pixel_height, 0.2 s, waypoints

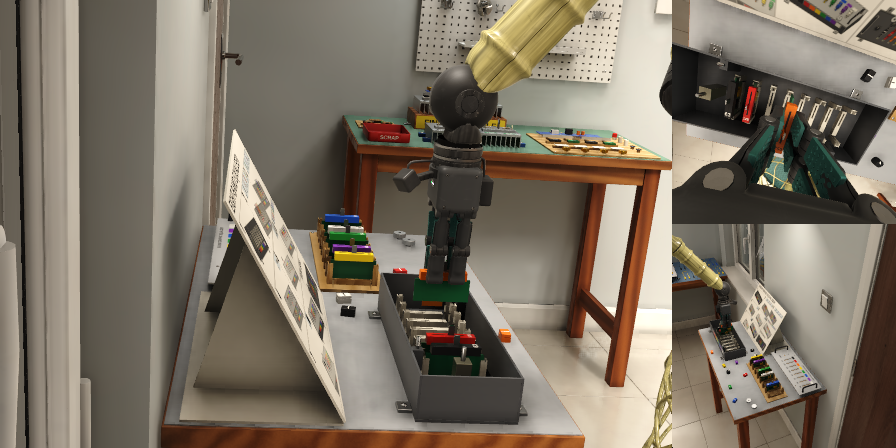R 175 391 1184, 0 100 1, -8 -1 100, 11. Camera 517, 2 28 96, 100 -7 0

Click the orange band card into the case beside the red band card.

R451282116499500500489
